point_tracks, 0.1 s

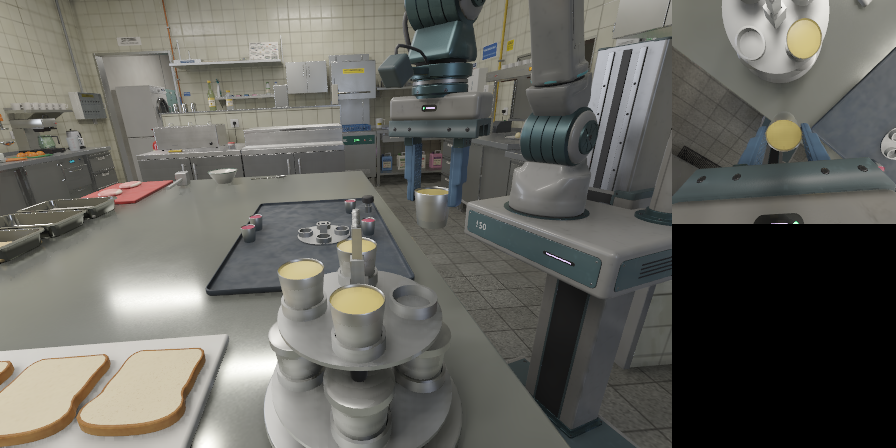R 128 -40 426, 4 94 33, -75 -19 64, 46. Camera 1170, -5 -94 -33
0: (438.0, 94.5, 0.387)
1: (457.4, 195.9, 0.405)
2: (410.0, 189.4, 0.447)

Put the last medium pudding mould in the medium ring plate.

0: (434.2, 91.8, 0.337)
1: (451.5, 207.0, 0.358)
2: (407.2, 199.4, 0.395)
